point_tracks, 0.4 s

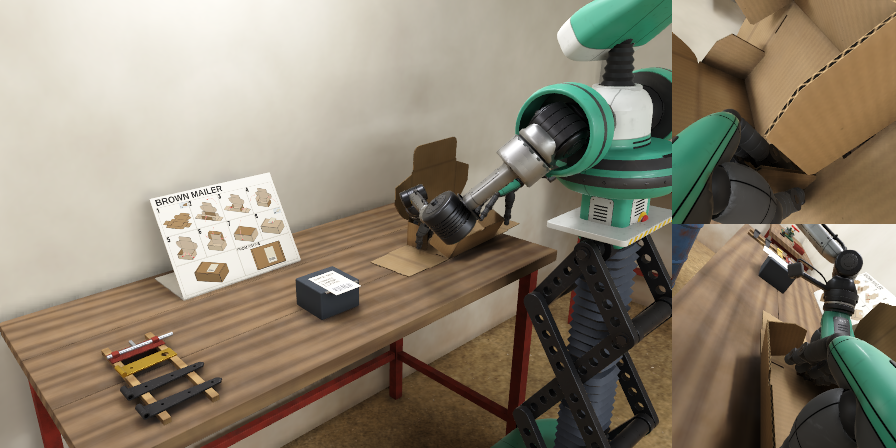R 481 -14 1808, -25 95 17, -83 -12 -54, 96, tips 15 -13 123, 21 106 124, 4 106 125, -13 107 121, -28 103 103. L 263 61 1831, -19 82 54, -69 27 -67, 0, tips 18 -35 124, 21 -48 125, 5 -50 123, -12 -51 120, -27 -49 109. Base. Camera 1559, -3 -94 -34
0: (504.6, 180.4, 1.788)
1: (505.5, 220.7, 1.840)
2: (479.4, 215.8, 1.777)
3: (0.015, -0.013, 0.123)
4: (0.021, 0.106, 0.124)
5: (0.004, 0.106, 0.125)
6: (-0.013, 0.107, 0.121)
7: (-0.028, 0.103, 0.103)
10: (431.1, 210.4, 1.767)
11: (418.2, 243.7, 1.825)
12: (422.1, 241.8, 1.838)
13: (0.018, -0.035, 0.124)
14: (0.021, -0.048, 0.125)
15: (0.005, -0.050, 0.123)
16: (-0.012, -0.051, 0.120)
17: (-0.027, -0.049, 0.109)
base: (0.000, 0.000, 0.000)

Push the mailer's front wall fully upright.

0: (488.3, 180.6, 1.795)
1: (489.9, 221.1, 1.845)
2: (459.9, 214.4, 1.796)
5: (0.004, 0.107, 0.125)
6: (-0.013, 0.108, 0.122)
7: (-0.029, 0.105, 0.102)
10: (430.0, 216.8, 1.772)
11: (417.4, 250.2, 1.828)
12: (421.3, 248.3, 1.842)
13: (0.017, -0.052, 0.119)
14: (0.020, -0.040, 0.121)
15: (0.005, -0.049, 0.123)
17: (-0.027, -0.048, 0.109)
